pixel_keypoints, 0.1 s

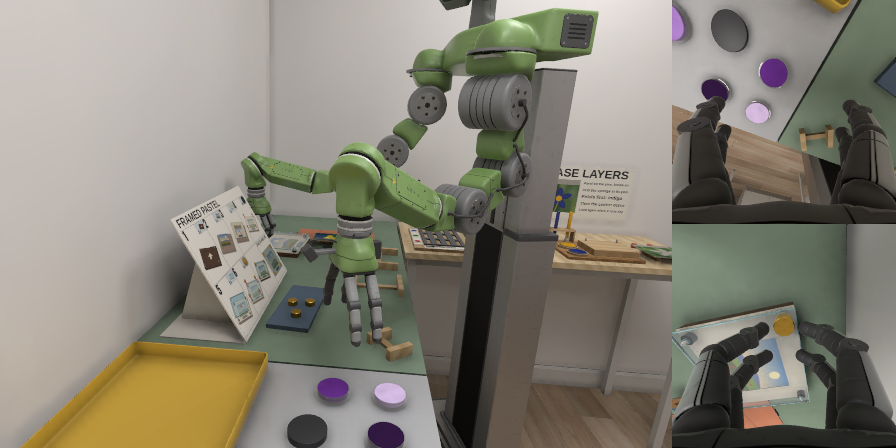R -273 47 1445, -1 95 32, -94 -12 31, 32, tips 18 -24 147, 18 25 147, -18 22 146, -18 -22 146. L 25 160 722, -4 97 25, -32 -25 91, 126, tips 18 74 147, 18 -74 147, -18 -74 147, -18 74 147. Base. Camera 478, 4 -97 -26

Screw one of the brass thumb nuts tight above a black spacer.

R420470500427520502417518498t500500500i500499499m500500500r500500500 L516538500 B500500500
